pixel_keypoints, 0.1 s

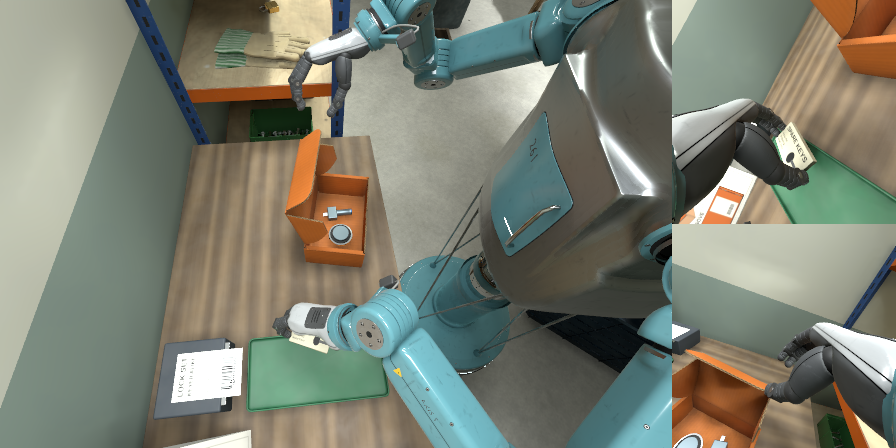R -35 -219 578, -25 78 57, -97 -20 -15, 40, tips 15 19 125, 22 75 125, 4 75 125. L -46 206 580, -7 61 79, 96 26 -12, 70, tips 15 -4 124, 21 -89 125, 4 -90 125. Base. Camera 684, 2 -49 -87

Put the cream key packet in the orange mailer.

R496214501t500499499i500501500m501500500 L495591506507648501472616512t501487500i500510500m500505500 B500500500
